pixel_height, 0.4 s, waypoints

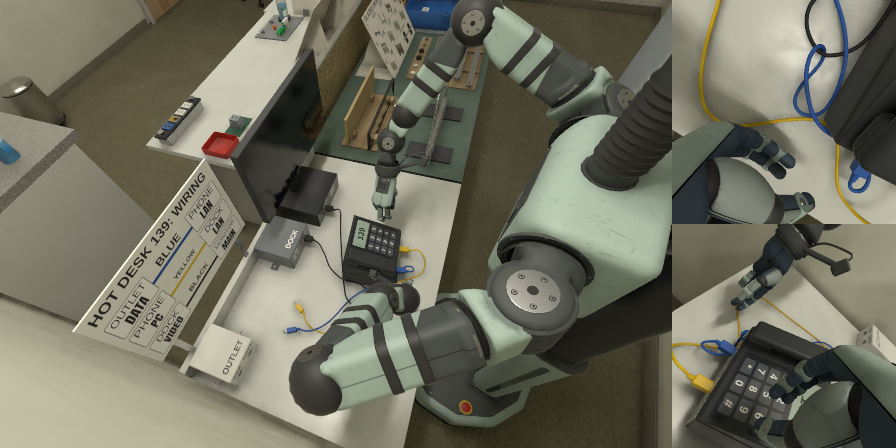R 80 761 525, 17 98 6, -43 12 -90, 22, tips 13 26 105, 17 57 106, 4 64 105, -8 28 56. L 120 855 335, 40 50 77, 15 -86 48, 25, tips 13 -26 105, 18 -64 105, 4 -65 105, -8 -28 56. Base. Camera 942, -8 84 54, 100 10 0

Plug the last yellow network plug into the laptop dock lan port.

R417207186486515503501t500500500i499500500m500501501r500500500 L401288107454525505501t500500500r500500500 B500500500
